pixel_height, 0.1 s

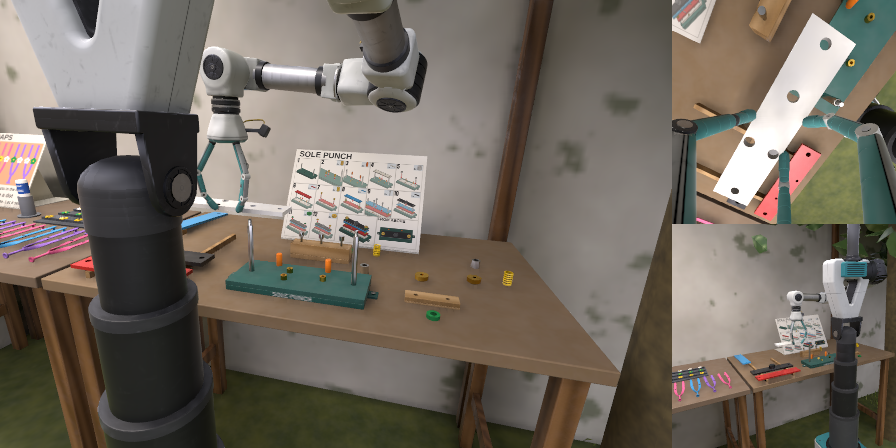R -238 191 763, 0 100 2, -21 1 -98, 64, tips 0 -48 199, 27 18 199, -30 18 199. Base. Camera 351, 1 29 96, 100 -4 0

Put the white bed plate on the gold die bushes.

R254201178499500499485t500518498i497485498m501490499 B500500500
